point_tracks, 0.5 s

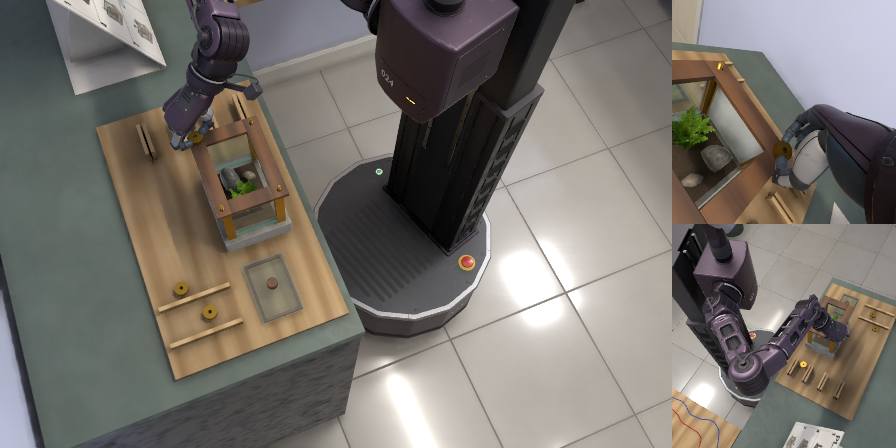R -241 -143 1202, -3 42 91, -75 59 -29, 10, tips 10 22 92, 15 52 93, 5 38 53, -9 36 47, -18 35 43. Base. Camera 2066, 2 -42 -91
0: (182.2, 99.1, 1.093)
1: (201.3, 134.8, 1.207)
2: (187.0, 144.5, 1.198)
3: (0.010, 0.022, 0.092)
4: (0.015, 0.052, 0.093)
5: (0.005, 0.038, 0.053)
6: (-0.009, 0.036, 0.047)
7: (-0.018, 0.035, 0.043)
base: (0.000, 0.000, 0.000)

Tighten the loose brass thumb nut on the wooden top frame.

0: (181.3, 100.3, 1.094)
1: (198.7, 137.4, 1.206)
2: (188.6, 143.2, 1.200)
3: (0.021, 0.043, 0.079)
4: (0.019, 0.031, 0.080)
6: (-0.009, 0.035, 0.047)
